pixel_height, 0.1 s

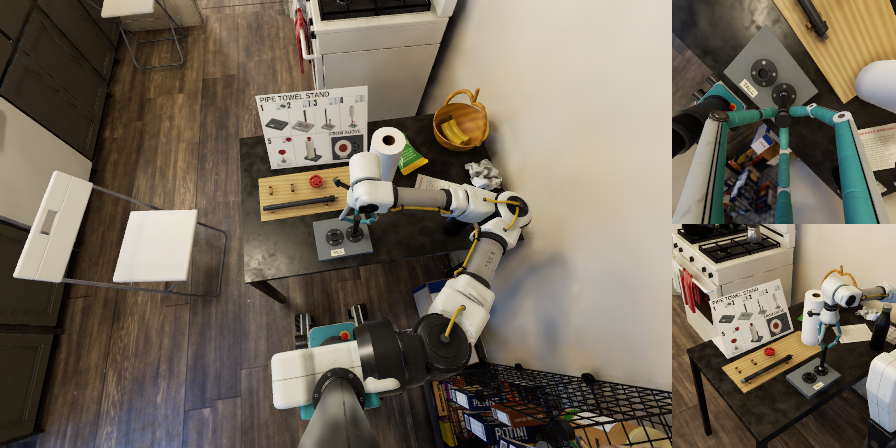R 69 894 377, 0 100 -1, 88 1 48, 21, tips 0 -17 198, 14 7 199, -15 9 199. Camera 1076, 0 93 37, 100 0 0

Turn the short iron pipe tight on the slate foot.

R357217183500501500498t500525490i467482483m530479485
